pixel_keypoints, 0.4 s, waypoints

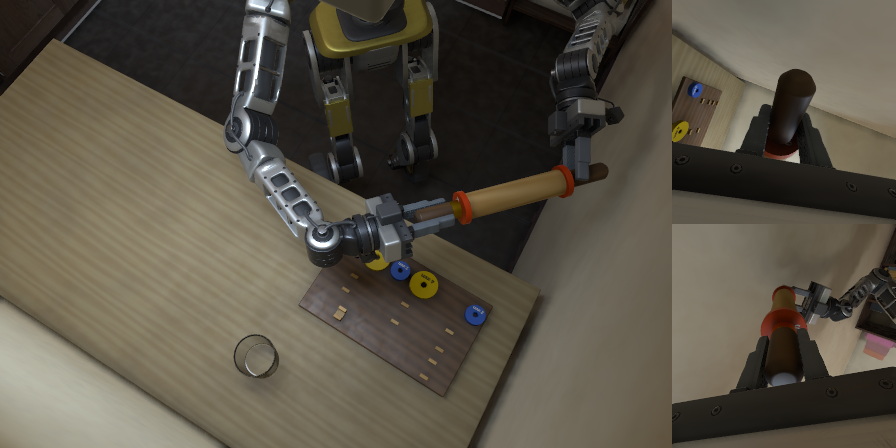R 181 -19 927, 96 -25 11, -26 -69 68, 30. L 420 -83 953, -9 97 -21, 6 -21 -98, 30. Base. Camera 1139, -4 -35 -94

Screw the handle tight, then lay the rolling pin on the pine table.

R538508499608500520602463479 L737333500741425514735430484 B500500500
